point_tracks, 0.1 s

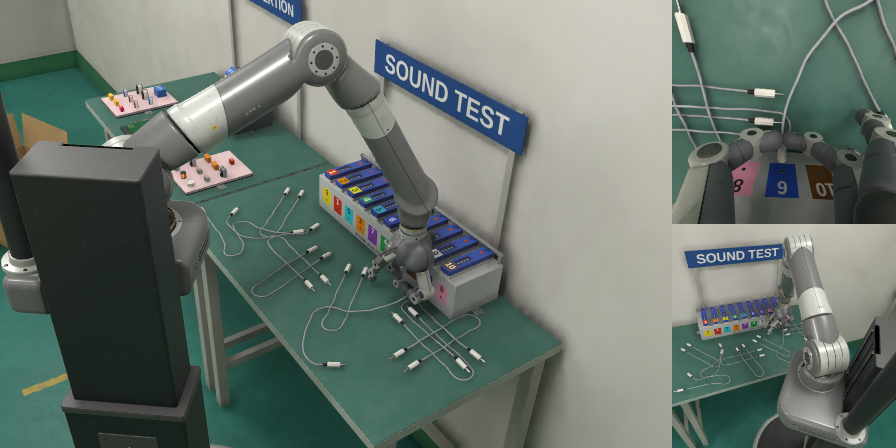R 169 164 1664, 0 82 57, -56 -48 68, 0, tips 0 -13 158, 30 100 173, 0 8 160, -30 100 173. Base. Camera 1912, 1 -82 -57
0: (410.0, 252.2, 1.595)
1: (409.4, 295.2, 1.657)
2: (404.1, 290.6, 1.671)
3: (0.000, -0.013, 0.158)
4: (0.030, 0.100, 0.173)
5: (0.000, 0.008, 0.160)
6: (-0.030, 0.100, 0.173)
base: (0.000, 0.000, 0.000)

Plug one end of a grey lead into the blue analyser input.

0: (410.8, 251.7, 1.598)
1: (410.1, 294.6, 1.660)
2: (404.8, 290.0, 1.674)
3: (0.000, -0.011, 0.156)
5: (0.000, 0.003, 0.158)
